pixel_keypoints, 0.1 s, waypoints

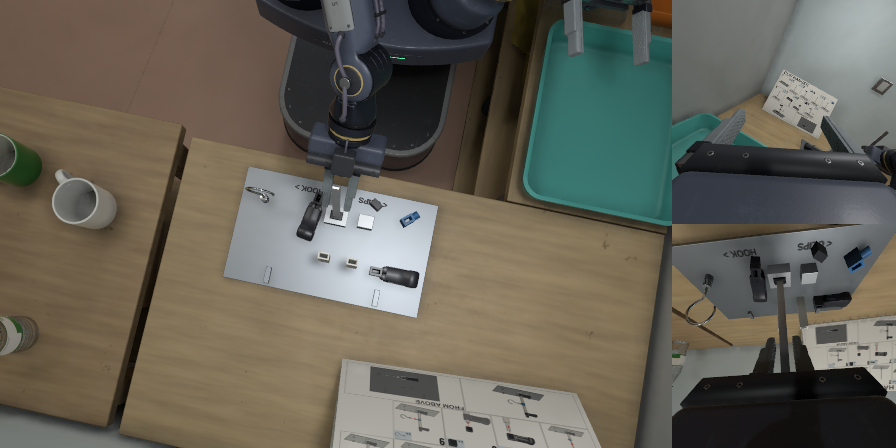R 2 -38 956, -14 76 64, 98 21 -3, 24. L 385 -244 847, 1 100 -5, -93 -1 -36, 110. Base. Camera 1104, 0 -12 -99

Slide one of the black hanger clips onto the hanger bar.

R512368499487459500514467500 L766129500 B500500500
